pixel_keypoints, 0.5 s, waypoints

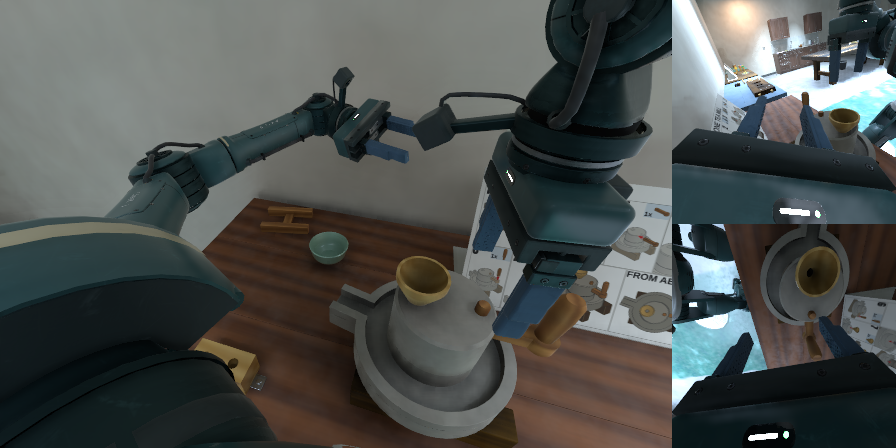R 153 50 273, 1 77 63, 20 -62 76, 92. L 121 -130 462, 74 41 -53, -61 74 -29, 48. Base. Head 42 38. Camera 539, 0 -79 -62

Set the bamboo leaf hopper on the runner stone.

done
